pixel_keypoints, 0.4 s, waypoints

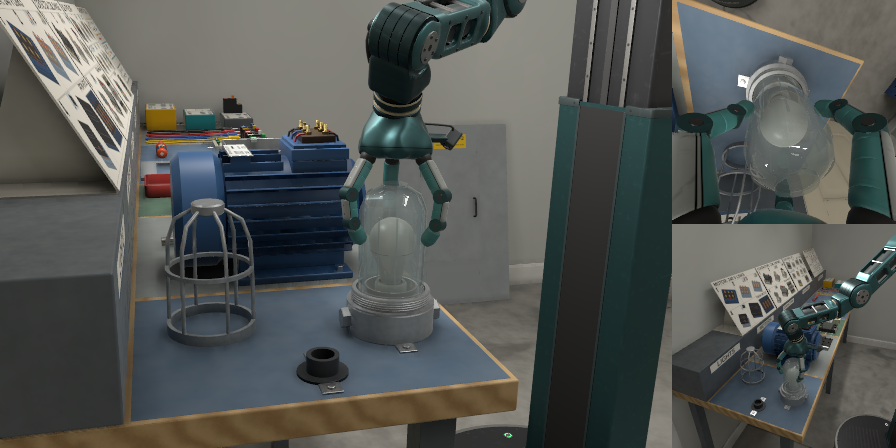R 71 9 915, -3 99 11, 0 11 -99, 79, tips 0 -48 152, 42 24 152, -41 24 152. Base. Camera 387, 2 -96 -27

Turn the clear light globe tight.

R570370492577510477532511522t500512498i485491497m514491497 B500500500
